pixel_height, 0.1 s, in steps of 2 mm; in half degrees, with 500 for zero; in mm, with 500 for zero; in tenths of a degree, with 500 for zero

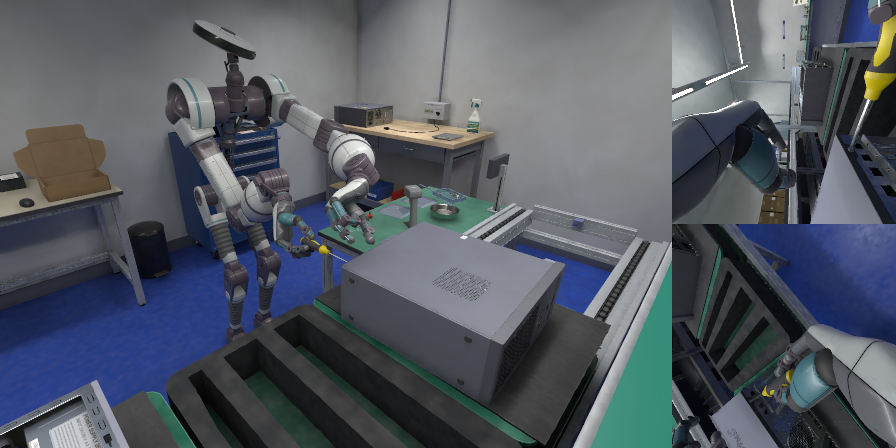R -81 480 937, 75 8 -65, -31 92 -25, 14, tips 21 40 153, 34 73 154, 9 75 154. L 52 387 782, 38 48 -79, 76 32 56, 24, tips 21 -27 153, 22 -89 155, 9 -54 93. Base. Camera 1496, 0 41 91, 100 1 0

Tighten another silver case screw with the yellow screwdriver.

R308242507502501498487t503519494i497489496m500491497 L358236554500500500499t500500500i500500500m500500500 B500500500
